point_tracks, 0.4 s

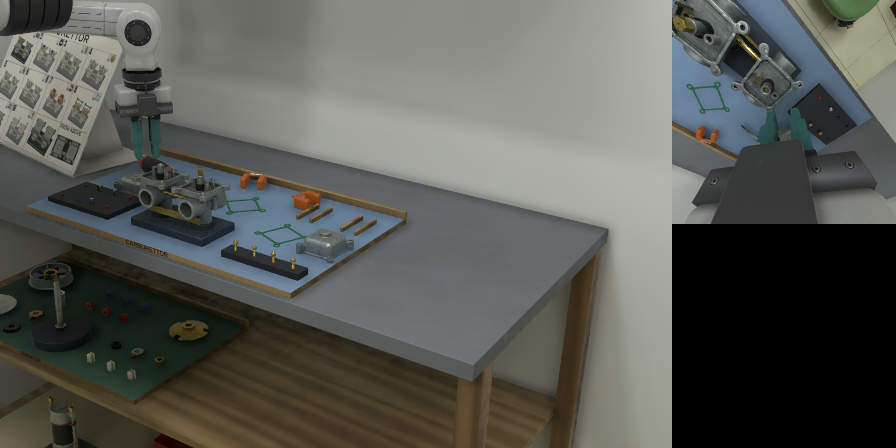R -347 -134 1733, -2 92 39, -93 13 -34, 20. Base. Camera 705, 2 -92 -39
0: (141.6, 85.8, 1.686)
1: (156.6, 148.7, 1.739)
2: (134.6, 150.9, 1.726)
base: (0.000, 0.000, 0.000)

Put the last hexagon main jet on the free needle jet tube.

0: (114.0, 93.9, 1.741)
1: (125.8, 152.8, 1.805)
2: (110.5, 158.4, 1.773)
